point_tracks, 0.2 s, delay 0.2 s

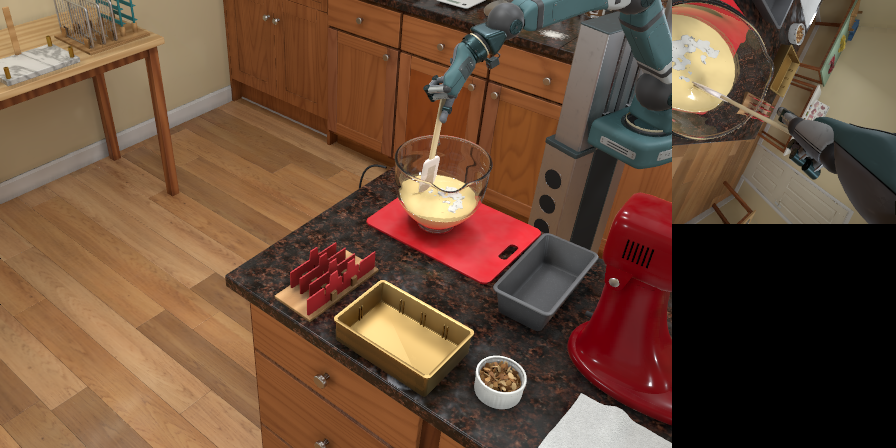R 178 -284 1496, -84 23 50, -15 78 -60, 0, tips 66 95 79, 23 45 58, 5 45 53. Base. Camera 1915, 1 -80 -60
0: (467.9, 74.3, 1.437)
1: (416.9, 89.7, 1.503)
2: (416.3, 95.9, 1.490)
3: (0.066, 0.095, 0.079)
4: (0.023, 0.045, 0.058)
5: (0.005, 0.045, 0.053)
base: (0.000, 0.000, 0.000)

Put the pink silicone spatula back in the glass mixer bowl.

0: (481.3, 91.6, 1.459)
1: (432.8, 109.8, 1.530)
2: (432.3, 115.9, 1.518)
3: (0.065, 0.095, 0.080)
4: (0.023, 0.047, 0.057)
5: (0.005, 0.046, 0.052)
